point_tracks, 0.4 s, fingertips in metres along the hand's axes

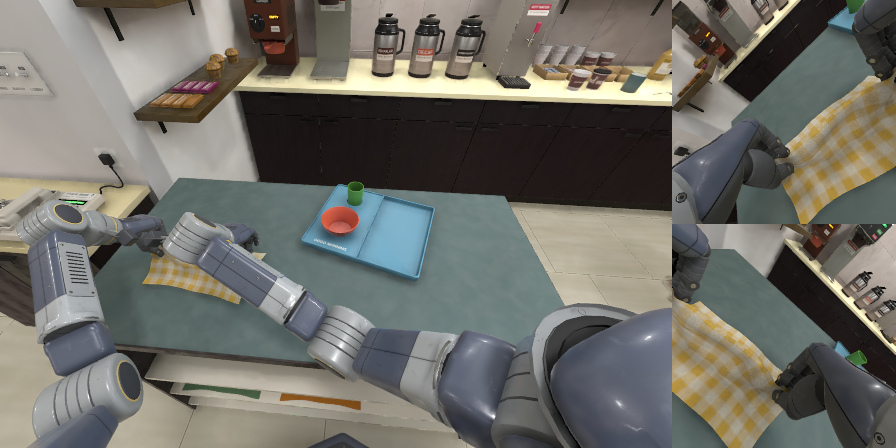R -248 83 674, 0 69 73, 3 -73 69, 0, tips 17 34 123, 21 47 125, 4 43 123, -12 47 122, -27 84 110. L -446 66 691, 1 69 73, -24 71 -67, 0, tips 15 -39 124, 22 -50 125, 3 -47 125, -13 -47 122, -28 -49 109. Base. Head -19 45. Camera 612, 0 -70 -71
0: (221.3, 223.2, 0.587)
1: (234.9, 259.3, 0.667)
2: (237.2, 252.8, 0.681)
3 thumb: (0.017, 0.034, 0.123)
4 index: (0.021, 0.047, 0.125)
5 middle: (0.004, 0.043, 0.123)
6 ring: (-0.012, 0.047, 0.122)
7 little: (-0.027, 0.084, 0.110)
10: (135.6, 215.7, 0.603)
11: (158.5, 251.8, 0.684)
12: (163.7, 245.8, 0.697)
13 thumb: (0.015, -0.039, 0.124)
14 index: (0.022, -0.050, 0.125)
15 middle: (0.003, -0.047, 0.125)
16 ring: (-0.013, -0.047, 0.122)
17 little: (-0.028, -0.049, 0.109)
base: (0.000, 0.000, 0.000)
head: (-0.331, 0.786)

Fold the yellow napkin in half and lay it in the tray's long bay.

0: (218.9, 195.9, 0.527)
1: (236.8, 236.5, 0.614)
2: (237.7, 229.7, 0.626)
3 thumb: (0.021, 0.072, 0.102)
4 index: (0.018, 0.025, 0.112)
5 middle: (0.005, 0.036, 0.119)
10: (124.1, 188.1, 0.544)
11: (153.3, 228.8, 0.630)
12: (157.7, 222.3, 0.643)
13 thumb: (0.021, -0.080, 0.100)
14 index: (0.018, -0.027, 0.113)
15 middle: (0.006, -0.035, 0.119)
17 little: (-0.027, -0.049, 0.109)
